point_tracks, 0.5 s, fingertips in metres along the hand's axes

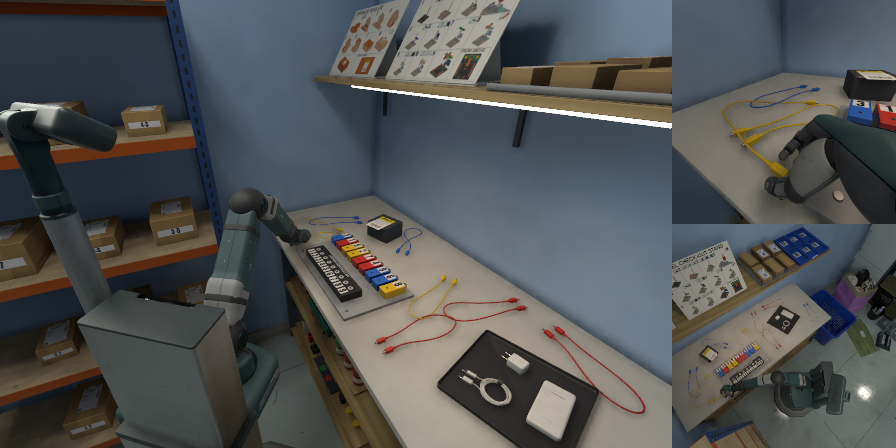R -175 83 1472, -39 45 80, 80 -26 54, 17, tips 15 24 124, 15 69 125, 7 43 71. Base. Camera 742, -3 -89 -45
0: (304.1, 230.1, 1.375)
1: (292.0, 243.0, 1.462)
2: (299.1, 240.6, 1.481)
3 thumb: (0.015, 0.024, 0.124)
4 index: (0.015, 0.069, 0.125)
5 middle: (0.007, 0.043, 0.071)
base: (0.000, 0.000, 0.000)

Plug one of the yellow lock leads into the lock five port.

0: (303.9, 226.7, 1.368)
1: (291.6, 239.8, 1.455)
2: (298.8, 237.4, 1.475)
5 middle: (0.007, 0.043, 0.074)
